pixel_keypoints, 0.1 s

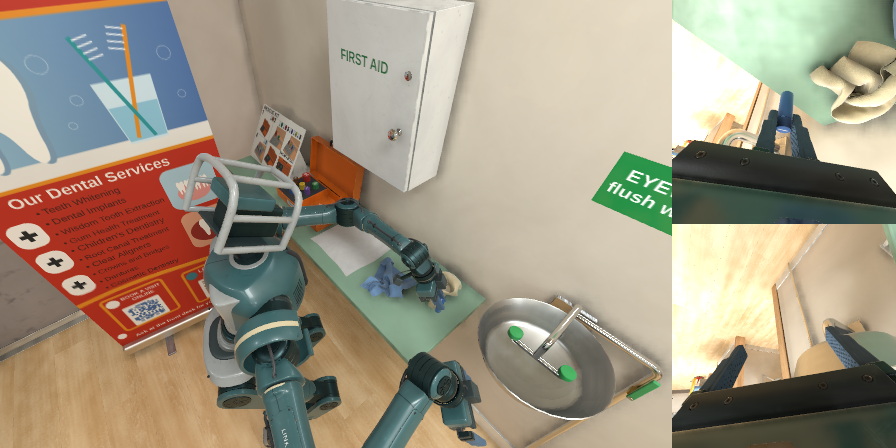R 292 396 662, 60 60 52, 7 -69 72, 110. L 322 240 944, 50 74 45, 37 -65 66, 19. Base. Camera 935, -4 -73 -69

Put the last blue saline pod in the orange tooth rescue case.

R611746500 L583563501598597499597608505 B500500500
